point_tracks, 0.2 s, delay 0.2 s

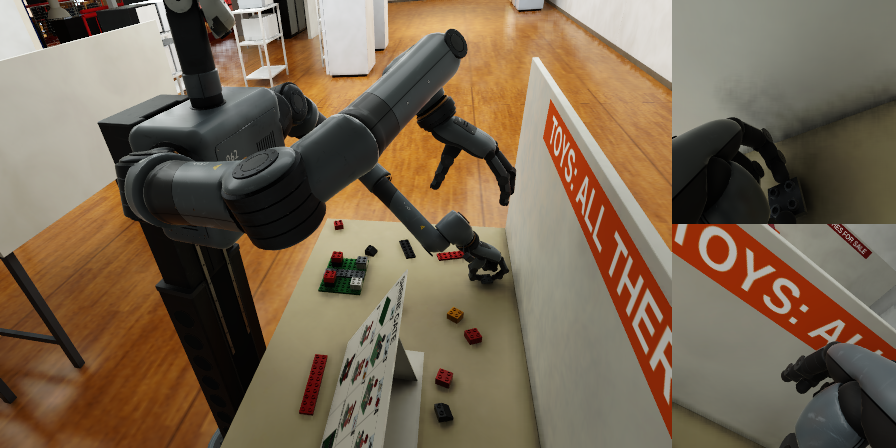R 238 -67 736, 9 83 55, 92 13 -36, 96, tips 17 -13 122, 29 106 123, 6 107 125, -18 107 121. L 439 160 1210, 9 84 54, -98 16 -10, 14, tips 17 -25 108, 26 -66 109, 6 -44 66, -13 -41 58. Base. Camera 1606, -9 -83 -55
0: (474.9, 120.1, 0.671)
1: (435.6, 182.1, 0.757)
2: (503.4, 188.7, 0.716)
3: (0.017, -0.013, 0.122)
4: (0.029, 0.106, 0.123)
5: (0.006, 0.107, 0.125)
6: (-0.018, 0.107, 0.121)
10: (489.6, 244.6, 1.146)
11: (479.3, 278.8, 1.209)
12: (490.3, 276.8, 1.212)
13: (0.017, -0.025, 0.108)
14: (0.026, -0.066, 0.109)
15: (0.006, -0.044, 0.066)
16: (-0.013, -0.041, 0.058)
base: (0.000, 0.000, 0.000)

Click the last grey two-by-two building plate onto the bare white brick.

0: (474.4, 119.8, 0.671)
1: (435.2, 182.0, 0.757)
2: (503.0, 188.5, 0.715)
10: (466.2, 236.4, 1.137)
11: (459.3, 271.2, 1.199)
12: (466.1, 270.2, 1.200)
13: (0.019, -0.031, 0.106)
14: (0.026, -0.059, 0.106)
15: (0.006, -0.045, 0.063)
